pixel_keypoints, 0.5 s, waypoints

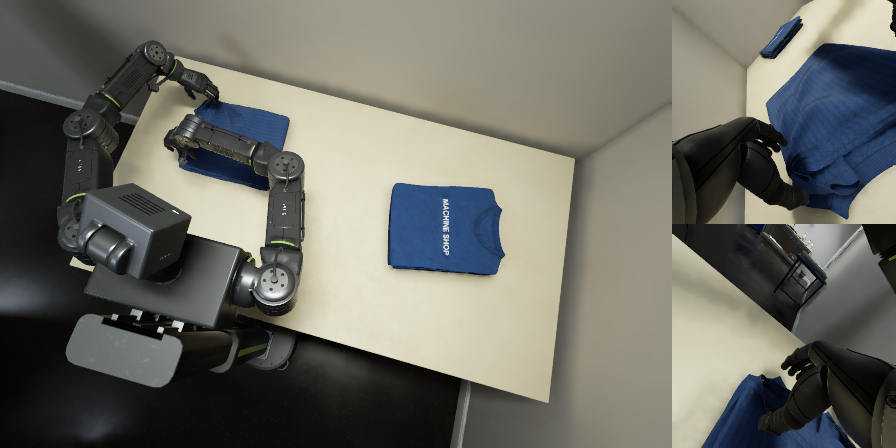R -485 -228 1170, -2 27 96, -93 -37 8, 61, tips 12 2 105, 18 76 105, 3 76 105, -11 76 102, -23 78 91. L -438 -414 1222, -1 23 97, -98 -18 3, 58, tips 13 -4 105, 18 -75 106, 3 -75 105, -11 -76 102, -23 -75 92. Base. Camera 1156, 3 -27 -96

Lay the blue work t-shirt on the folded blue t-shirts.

R338375540362406537343396536t500505500i500497500m500497500r500499500l500499501 L360292540364321537383326535t500500500i499500500m500501500r500501500l500499499
